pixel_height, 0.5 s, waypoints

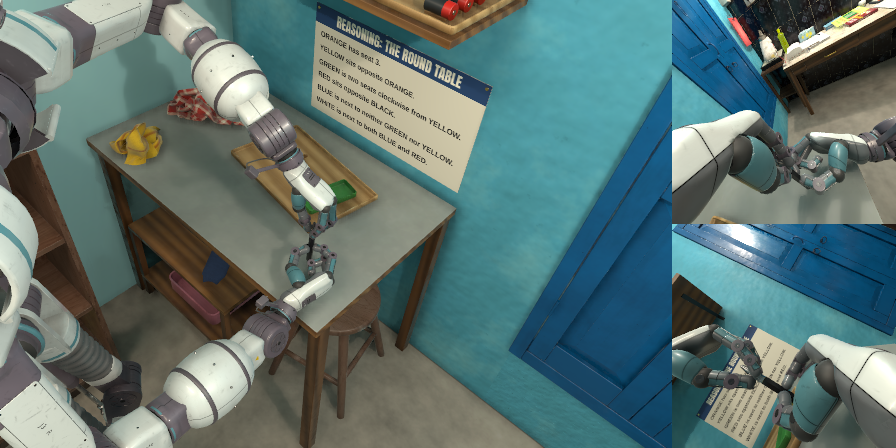R 22 1013 893, -7 -18 98, 100 -6 6, 0, tips 26 43 134, 27 69 136, 8 56 79. L 17 943 891, -1 100 0, -93 -1 38, 0, tips 20 -51 153, 34 -69 155, 9 -67 154. Base. Camera 1110, 6 72 69, 100 -8 0

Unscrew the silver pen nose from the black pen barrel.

R311245097500500500500t500511495i502489493m500500500 L311227168500398499500t503490497i498506498m500504498 B500500500
